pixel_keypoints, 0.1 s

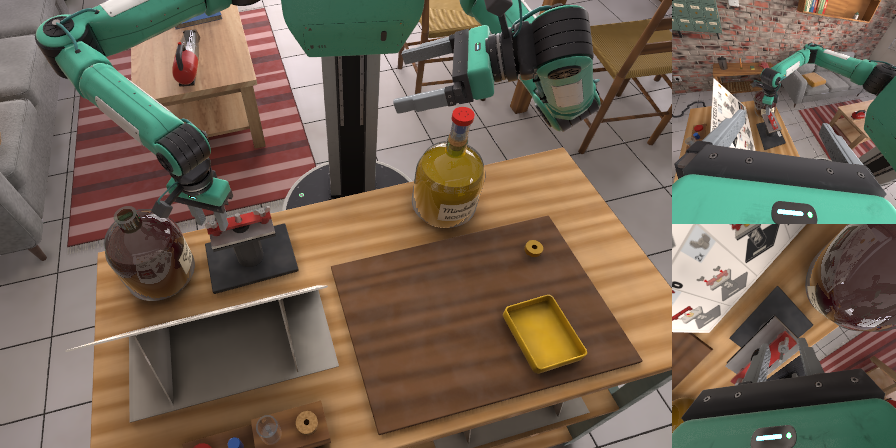R -258 -6 1011, 3 59 80, -95 -22 20, 42. L 106 -215 722, -91 11 41, 18 -78 60, 110. Base. Camera 975, -4 -59 -81

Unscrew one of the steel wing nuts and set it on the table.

R362437501384505494369483507 L653254500574246500565324500 B500500500
